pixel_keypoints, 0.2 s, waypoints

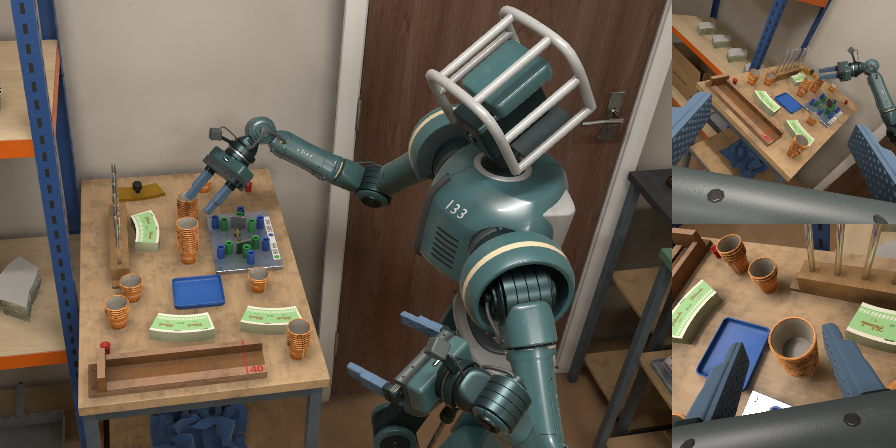R -302 -51 1936, -63 77 -11, -67 -47 58, 60. L 69 177 1273, -71 -28 64, 67 -56 49, 110. Base. Camera 1287, 7 -80 -59

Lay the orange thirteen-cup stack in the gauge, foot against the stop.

R399404500375477500354453500 L610727500 B500500500
